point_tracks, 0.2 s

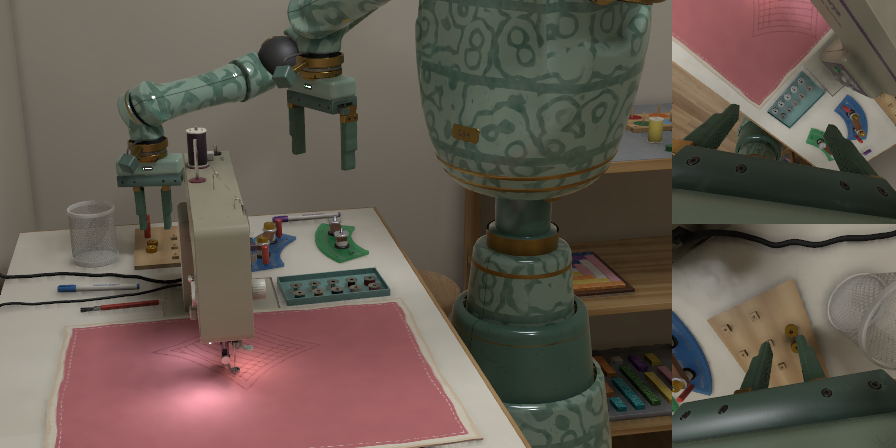R -321 -3 1957, 4 94 33, -100 3 3, 32. L -20 -107 1662, 2 94 33, -63 -24 74, 110. Base. Camera 696, -2 -94 -33
0: (148.2, 156.1, 1.918)
1: (169.0, 220.7, 1.956)
2: (140.1, 221.5, 1.958)
10: (319.7, 74.0, 1.622)
11: (296.0, 144.4, 1.710)
12: (349.3, 161.1, 1.614)
base: (0.000, 0.000, 0.000)

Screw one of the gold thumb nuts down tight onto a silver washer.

0: (144.5, 165.9, 1.923)
1: (164.6, 230.0, 1.963)
2: (135.7, 230.8, 1.963)
10: (319.8, 74.0, 1.622)
11: (296.1, 144.3, 1.710)
12: (349.5, 161.0, 1.614)
